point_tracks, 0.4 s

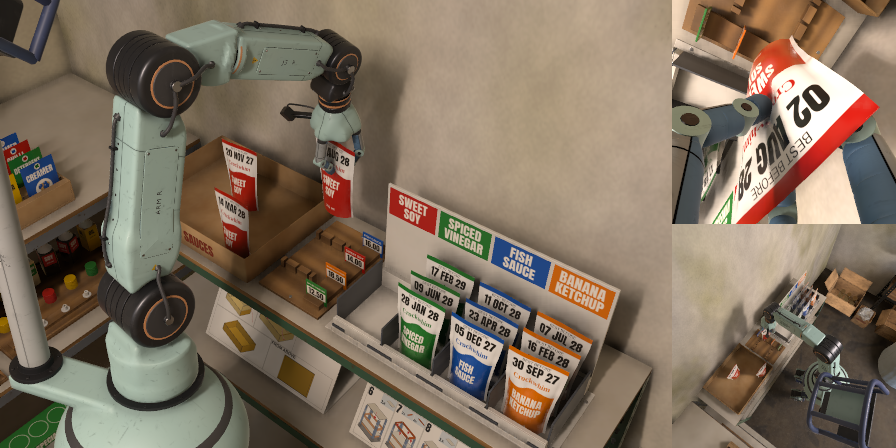R 2 -120 1457, 3 65 76, 63 -60 49, 11, tips 0 -18 146, 8 5 147, -12 5 145. Base. Camera 1146, -1 -77 -64
0: (334.3, 114.7, 1.366)
1: (330.9, 165.9, 1.450)
2: (340.9, 157.2, 1.465)
3: (0.000, -0.018, 0.146)
4: (0.008, 0.005, 0.147)
5: (-0.012, 0.005, 0.145)
base: (0.000, 0.000, 0.000)

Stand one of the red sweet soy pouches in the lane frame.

0: (375.2, 140.8, 1.329)
1: (371.4, 190.6, 1.414)
2: (377.8, 184.6, 1.424)
3: (0.000, -0.012, 0.144)
4: (-0.001, -0.001, 0.142)
5: (-0.006, 0.004, 0.142)
